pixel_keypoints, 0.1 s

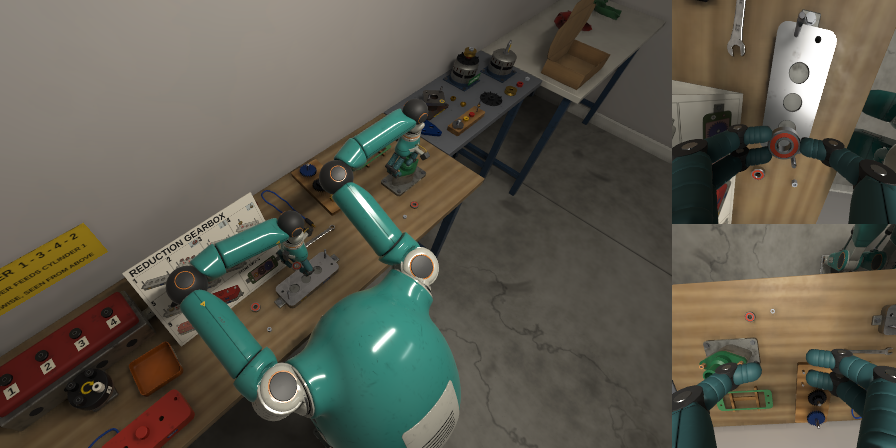R 219 -180 1295, -2 59 81, -73 54 -41, 42, tips 0 -30 130, 12 29 131, -12 29 131. L -124 138 1233, -1 59 81, 79 51 -35, 25, tips 0 23 130, 12 -19 130, -12 -19 130. Base. Camera 1195, 2 -59 -81

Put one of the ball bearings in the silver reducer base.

R571377500t500500500i500500500m500500500 L455533503461567505455559501t500497499i500504498m500502499
